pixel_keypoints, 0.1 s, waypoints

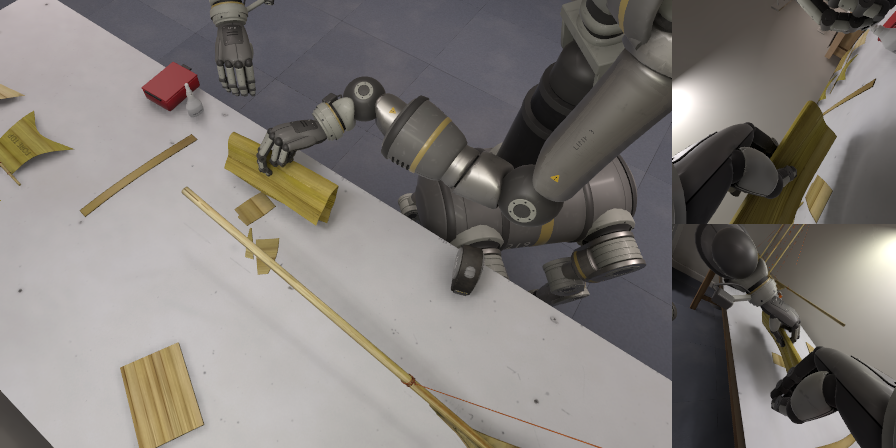R -164 -255 863, 3 68 73, 17 72 -67, 0, tips 12 35 104, 18 43 106, 4 41 105, -10 42 102, -23 44 92. L -115 -96 800, -46 76 46, 79 12 61, 0, tips 17 -40 101, 17 -52 106, 4 -44 102, -8 -36 47, -18 -35 43. Camera 1466, 1 -49 -87

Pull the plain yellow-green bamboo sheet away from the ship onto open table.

R401204500413293502413303498t501503499i499496499m500499500r500501500l500500500 L460323508435412506425409506t502471480i499523490m500513492r500500500l500500500
